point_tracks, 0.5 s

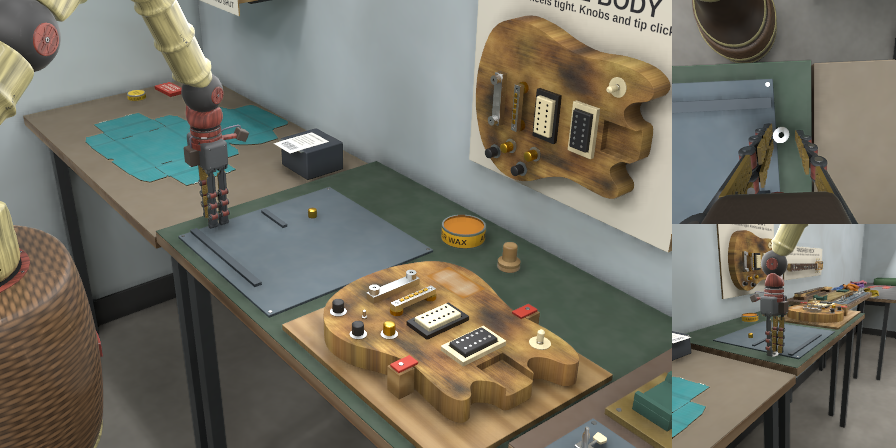R -267 -25 1844, 0 87 50, -57 -41 71, 36. Base. Camera 1695, -2 -88 -47
0: (207.5, 161.5, 1.784)
1: (217.9, 216.7, 1.824)
2: (205.8, 206.4, 1.863)
base: (0.000, 0.000, 0.000)

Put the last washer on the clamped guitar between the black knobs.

0: (206.3, 161.7, 1.788)
1: (216.7, 216.8, 1.828)
2: (204.7, 206.4, 1.868)
